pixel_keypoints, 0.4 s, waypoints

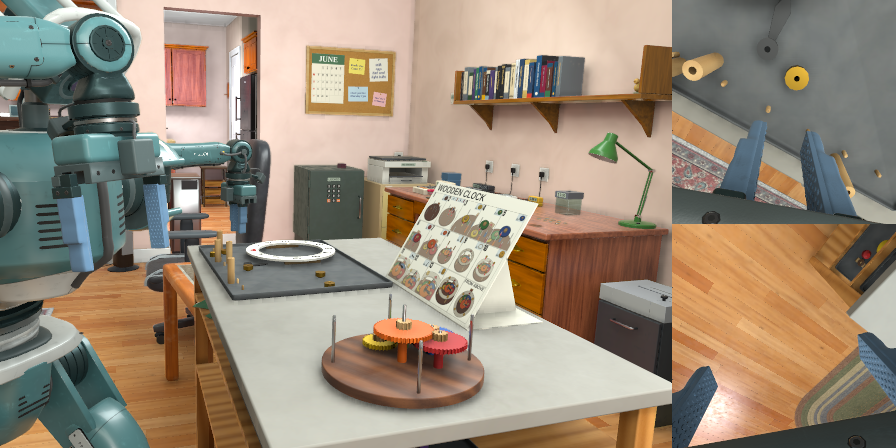R -229 26 631, 9 99 13, 36 -16 92, 110. L -267 11 1600, -3 98 17, 65 15 -75, 28. Base. Camera 424, 3 -98 -17

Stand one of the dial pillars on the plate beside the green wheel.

L393436550398500550389496549 B500500500
